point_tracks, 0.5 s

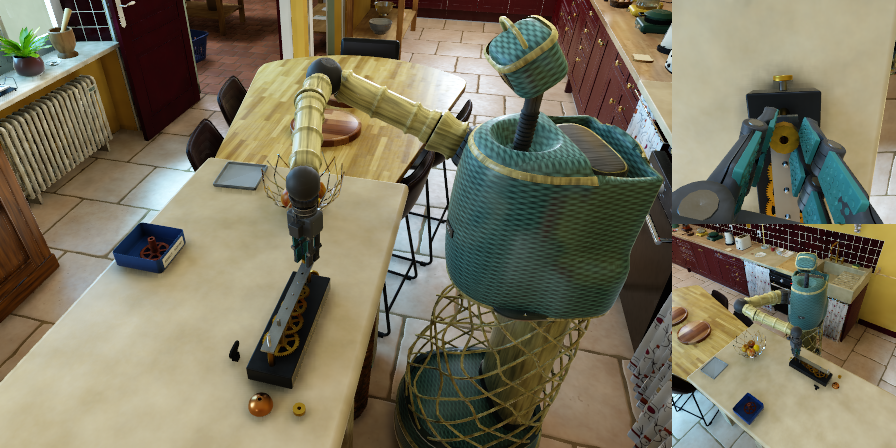R -79 84 1347, 0 80 61, 83 34 -44, 25. Base. Camera 1037, 0 -79 -61
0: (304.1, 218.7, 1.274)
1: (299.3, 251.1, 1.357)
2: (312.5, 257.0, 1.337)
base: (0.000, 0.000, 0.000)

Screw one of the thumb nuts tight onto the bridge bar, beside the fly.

0: (303.7, 217.8, 1.272)
1: (300.0, 250.8, 1.353)
2: (310.5, 255.6, 1.337)
